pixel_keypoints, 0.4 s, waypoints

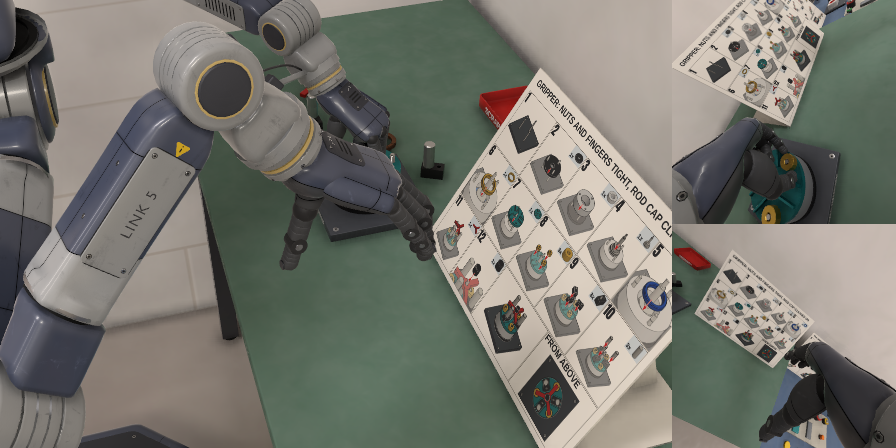R 15 20 820, 2 77 64, 96 -19 20, 96, tips 15 -12 123, 21 106 124, 4 106 125, -13 107 122, -28 104 102. L 32 -75 1319, 2 77 64, -88 -29 38, 16, tips 15 -26 124, 15 -69 125, 7 -44 69, -10 -41 62, -22 -40 55. Base. Camera 865, -2 -77 -64

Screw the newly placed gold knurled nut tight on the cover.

R514368500t500500500 L520319499507423494534423504t500501501i500500500m500501505r500500503l500501504
